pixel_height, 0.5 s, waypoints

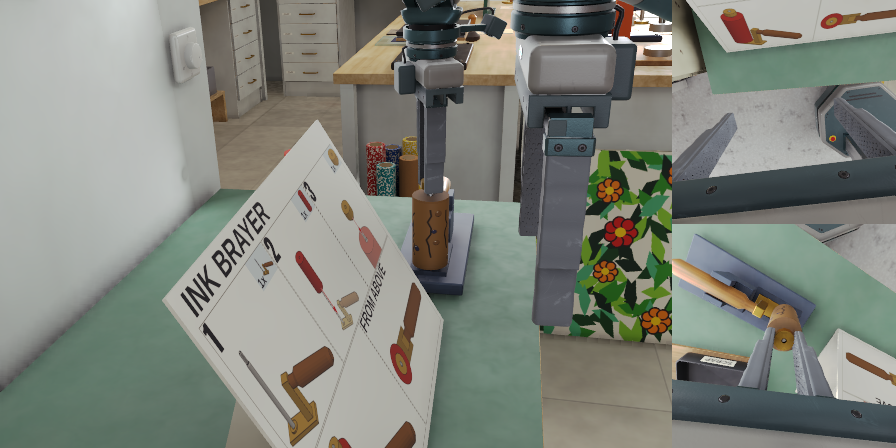R 113 329 886, 0 100 0, 13 0 -99, 24. L 143 238 464, 0 100 0, 17 0 99, 128. Base. Camera 481, -2 40 92, 100 4 0

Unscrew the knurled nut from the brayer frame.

R429179151499356500476 L542257242500500500500 B500500500
